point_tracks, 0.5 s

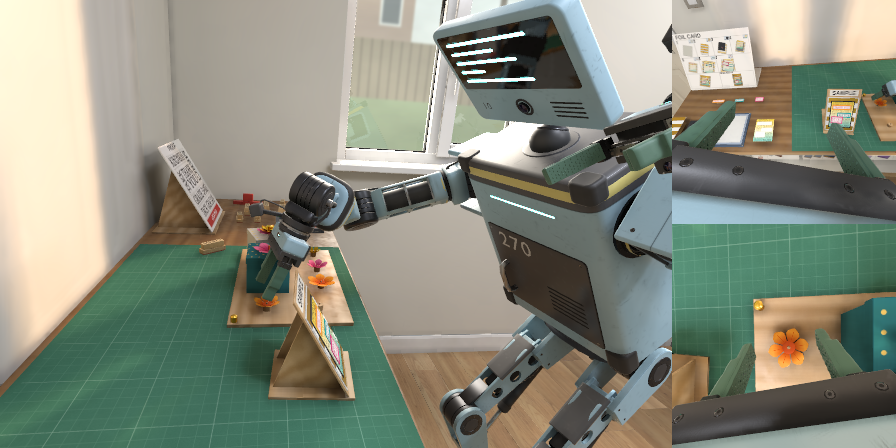R -143 124 817, -46 88 12, -33 -29 90, 72. L 265 -61 416, -90 43 -9, -9 0 100, 110. Base. Camera 430, 7 -95 -29
0: (291.3, 232.2, 0.804)
1: (268.8, 294.2, 0.776)
2: (261.1, 274.8, 0.859)
10: (686.8, 117.4, 0.426)
11: (551.6, 172.6, 0.481)
12: (645.4, 153.3, 0.351)
base: (0.000, 0.000, 0.000)

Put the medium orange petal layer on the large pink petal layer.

0: (291.3, 240.4, 0.811)
1: (269.2, 302.0, 0.783)
2: (261.5, 282.3, 0.866)
10: (686.7, 117.4, 0.426)
11: (551.6, 172.6, 0.481)
12: (645.3, 153.3, 0.351)
